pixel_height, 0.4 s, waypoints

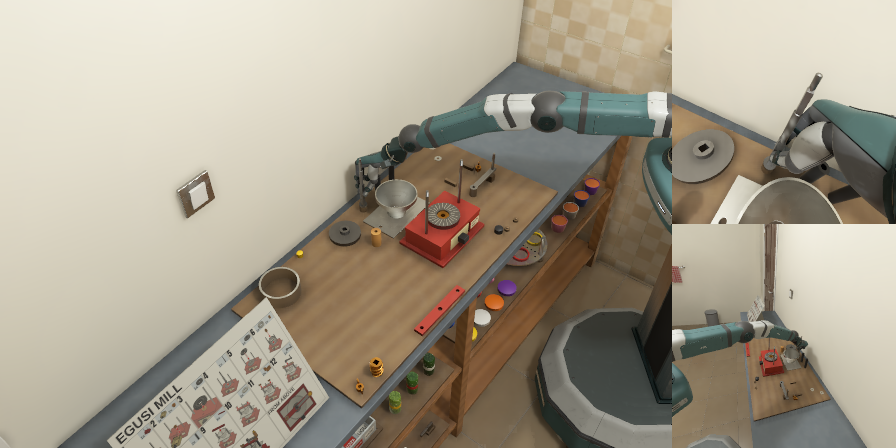R -30 1290 1408, -26 93 -27, -71 0 70, 0, tips 15 34 124, 16 54 126, 6 40 64. Base. Camera 1378, -6 71 70, 100 8 0

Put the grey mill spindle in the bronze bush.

R360176138500500500500t502515495i503484494m500500500
